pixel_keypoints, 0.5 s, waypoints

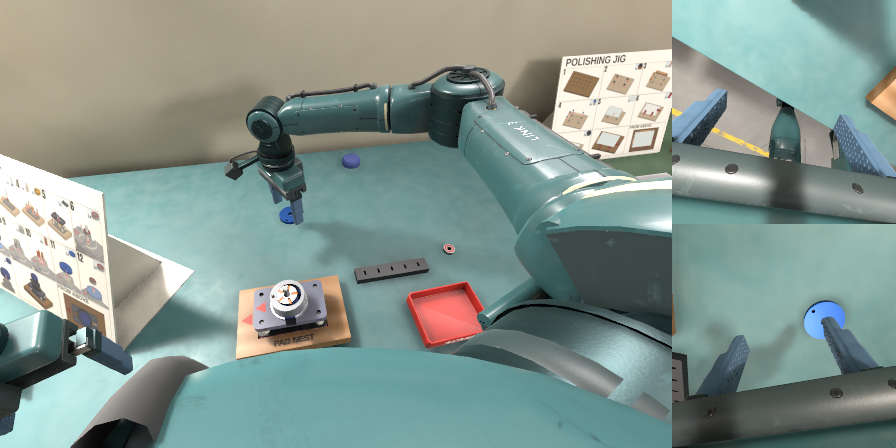R -109 -36 622, 2 68 74, -63 -56 53, 76. L -318 196 324, 0 67 74, 87 -37 34, 110. Base. Head -30 48. Camera 526, 0 -67 -74

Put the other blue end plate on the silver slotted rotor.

R443409617449490595453450607 L136700501 B500500500
